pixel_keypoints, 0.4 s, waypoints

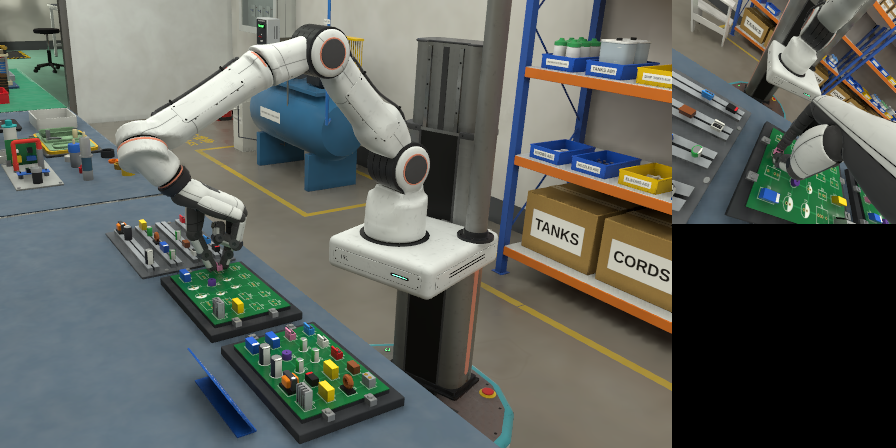R -239 75 1389, 0 94 35, 89 -16 43, 0, tips 22 51 176, 23 78 179, 9 64 89, -15 61 79, -31 60 73. Base. Camera 605, 3 -94 -35

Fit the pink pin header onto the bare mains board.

R379474501t503517494i503482493m500500500r500501500l501500500 B500500500
